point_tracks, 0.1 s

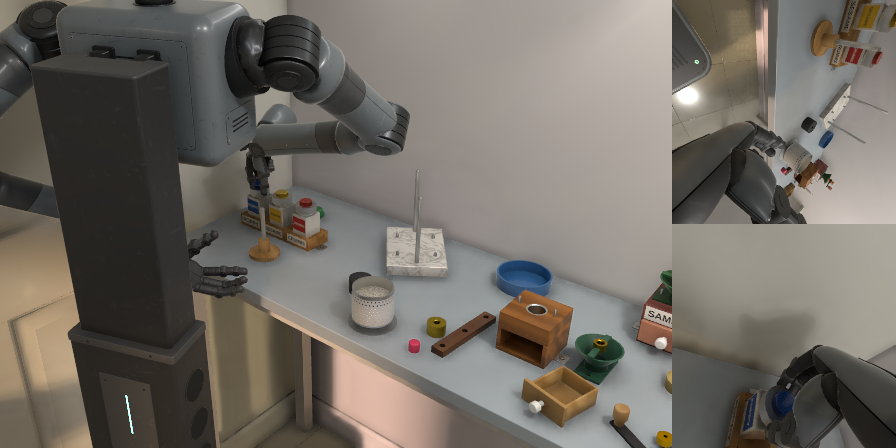R -194 -97 1793, 0 90 44, -42 -40 81, 41, tips 16 17 124, 26 75 125, 6 75 125, -14 43 56. L -214 64 1385, 93 -26 -27, -37 -70 -61, 96, tips 17 13 122, 29 -106 123, 6 -107 125, -18 -107 121. Base. Camera 818, 0 -90 -45
0: (256.4, 139.6, 1.740)
1: (262.6, 189.0, 1.768)
2: (254.5, 180.3, 1.818)
3: (0.016, 0.017, 0.124)
4: (0.026, 0.075, 0.125)
5: (0.006, 0.075, 0.125)
6: (-0.014, 0.043, 0.056)
10: (172.6, 270.8, 1.417)
11: (211.6, 235.5, 1.350)
12: (239.3, 275.1, 1.421)
13: (0.017, 0.013, 0.122)
14: (0.029, -0.106, 0.123)
15: (0.006, -0.107, 0.125)
16: (-0.018, -0.107, 0.121)
base: (0.000, 0.000, 0.000)

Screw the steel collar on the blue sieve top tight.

0: (256.4, 138.2, 1.738)
1: (262.9, 187.6, 1.767)
2: (254.1, 179.1, 1.816)
3: (0.016, 0.016, 0.123)
4: (0.026, 0.076, 0.125)
5: (0.006, 0.076, 0.125)
6: (-0.014, 0.042, 0.056)
10: (172.6, 270.8, 1.417)
11: (211.5, 235.4, 1.350)
12: (239.2, 275.1, 1.421)
